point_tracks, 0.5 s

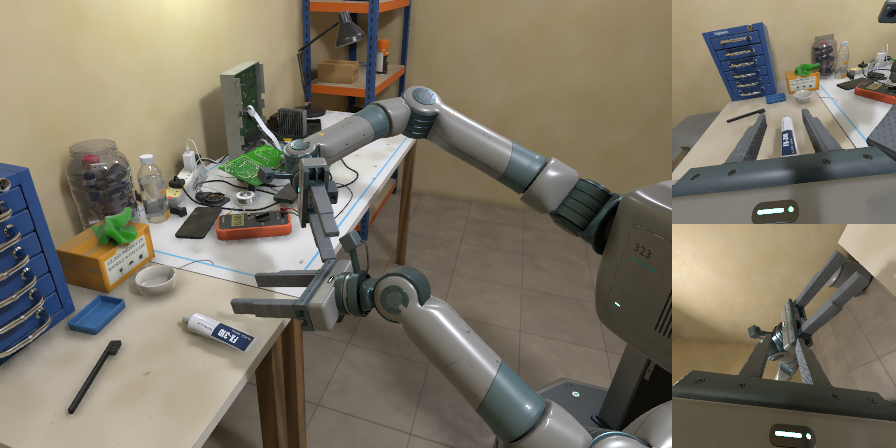R -11 32 764, 23 63 -74, -9 77 63, 45. L -140 114 769, -91 5 41, 35 -44 83, 66. Camera 586, 1 -88 -48
0: (314.0, 199.0, 0.853)
1: (329.8, 226.9, 0.744)
2: (326.7, 256.4, 0.785)
10: (315.2, 292.1, 0.719)
11: (263.4, 277.5, 0.804)
12: (237.4, 306.8, 0.733)

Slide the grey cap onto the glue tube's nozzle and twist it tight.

0: (314.0, 198.8, 0.853)
1: (329.8, 226.8, 0.744)
2: (326.7, 256.2, 0.785)
10: (314.3, 292.7, 0.719)
11: (262.6, 277.9, 0.804)
12: (236.5, 307.3, 0.733)
